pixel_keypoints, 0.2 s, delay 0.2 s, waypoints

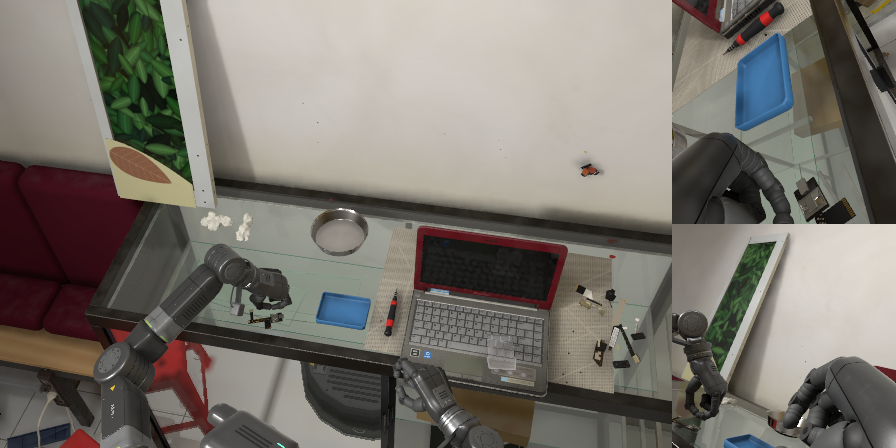R 121 317 1439, -60 0 80, -15 -98 -11, 6, tips 17 32 106, 18 62 107, 7 44 75, -10 40 66, -21 39 60. L -154 202 1712, -9 57 82, -98 7 -16, 0, tips 17 -39 106, 19 -51 107, 6 -43 68, -10 -41 61, -21 -40 55. Camera 1422, -5 -66 -75

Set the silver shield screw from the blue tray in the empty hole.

R600748500559739500557724500t500500500i500500500m500500500r500499500l501500499 L439593497433631497442630497t500499499i500502499m500500501r500500500l500500500
